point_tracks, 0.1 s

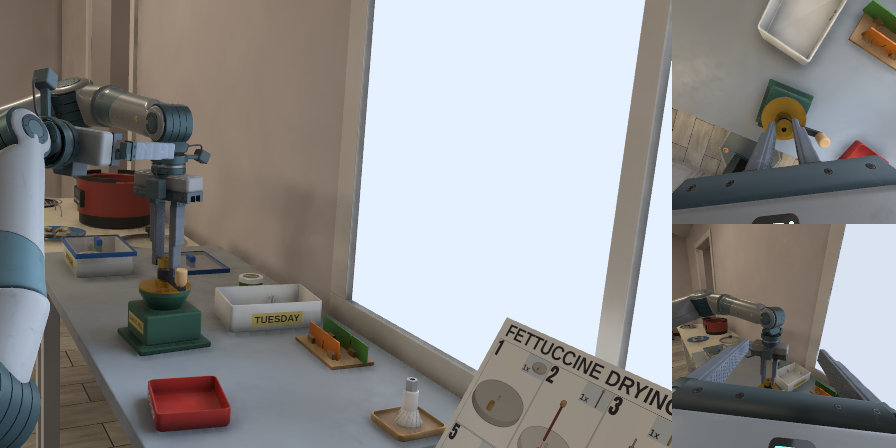R -328 -125 1188, 30 -8 95, 94 17 -29, 128. L -324 68 1429, -7 98 18, 88 14 -44, 29. Base. Camera 514, 7 -98 -18
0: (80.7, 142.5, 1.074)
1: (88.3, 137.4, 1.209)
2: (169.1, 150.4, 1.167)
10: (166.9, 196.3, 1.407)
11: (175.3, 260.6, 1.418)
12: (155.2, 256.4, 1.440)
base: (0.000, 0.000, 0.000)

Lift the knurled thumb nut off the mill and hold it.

0: (80.2, 142.0, 1.074)
1: (87.9, 137.1, 1.209)
2: (168.6, 150.1, 1.167)
10: (166.2, 195.2, 1.406)
11: (169.6, 257.7, 1.429)
12: (158.9, 257.2, 1.426)
